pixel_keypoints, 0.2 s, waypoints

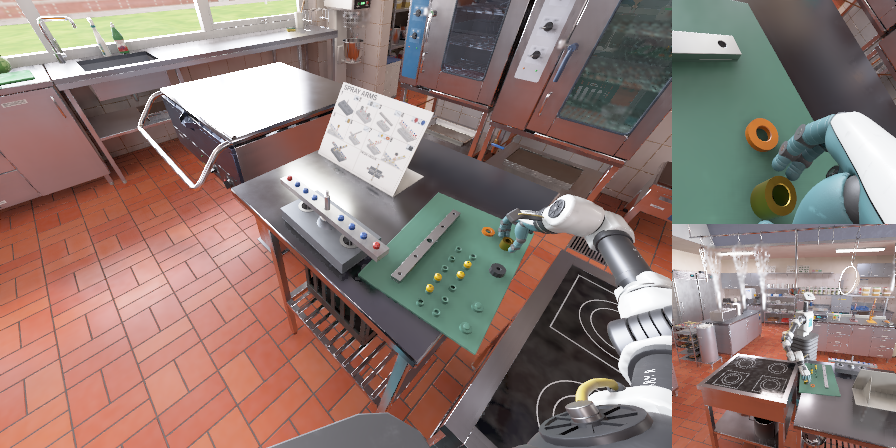R 496 49 797, 0 72 69, 9 -69 72, 42, tips 15 18 125, 24 75 125, 7 75 125, -10 40 66, -21 39 60. Base. Head -17 44. Camera 622, 0 -72 -69

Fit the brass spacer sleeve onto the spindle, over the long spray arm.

R689479505672535510666516498t500508500i500495500m500495500r500500500l500500500 B500500500 E500500
